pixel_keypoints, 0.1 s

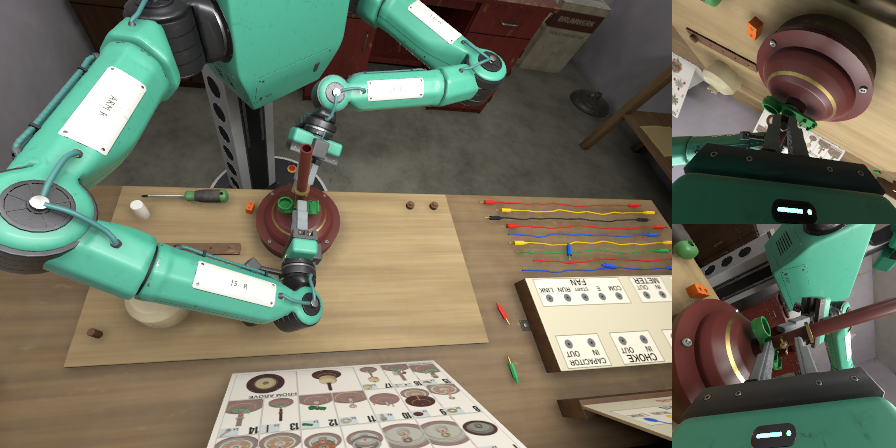R -78 -27 655, -4 -86 50, 34 -48 -81, 31. L -79 -77 682, -32 93 18, 86 21 46, 11. Base. Camera 694, 15 -49 -86

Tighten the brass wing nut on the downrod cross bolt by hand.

R461557502463490504463470499 L481368500468449497459445504 B500500500
